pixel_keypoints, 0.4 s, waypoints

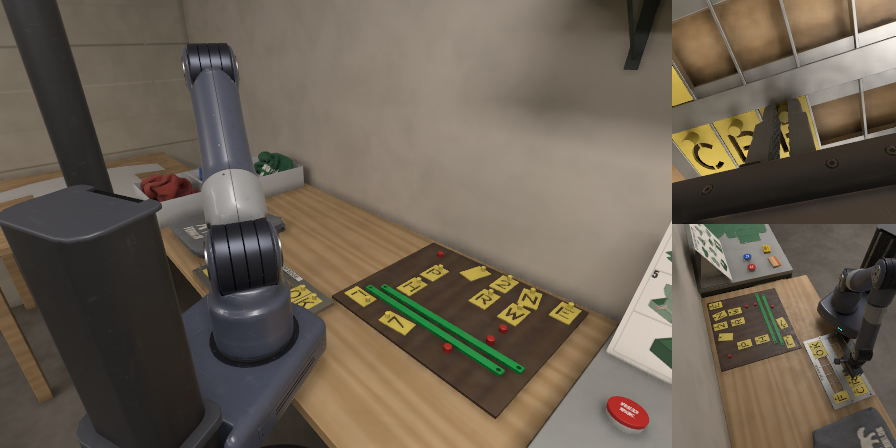R -264 145 1052, 4 90 44, 63 32 -70, 11. Base. Camera 625, -1 -89 -45

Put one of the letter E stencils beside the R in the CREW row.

R399519500403570505410580495 B500500500
